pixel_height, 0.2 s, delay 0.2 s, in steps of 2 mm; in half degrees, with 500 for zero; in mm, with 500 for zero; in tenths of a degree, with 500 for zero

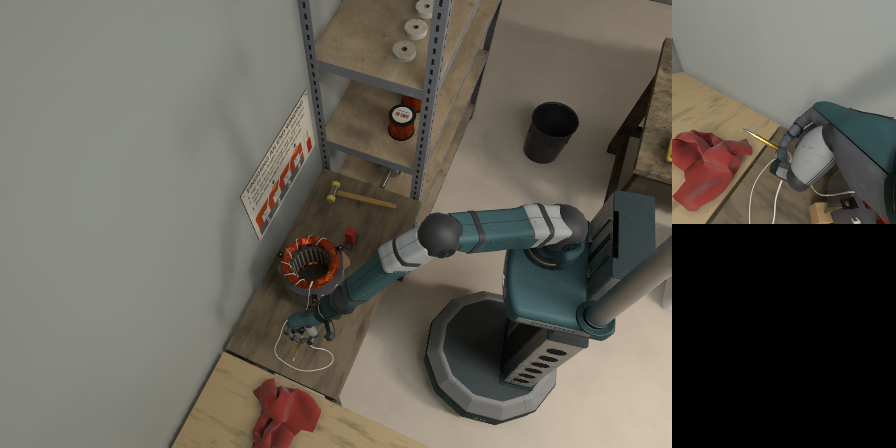R -201 1505 410, -14 90 -42, -95 0 31, 0, tips 18 35 106, 19 51 108, 6 45 63. Base. Camera 2517, -5 88 47, 100 6 0

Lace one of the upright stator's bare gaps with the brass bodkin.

R290343512499500501501t501502499i501496498m500500501 B500500500
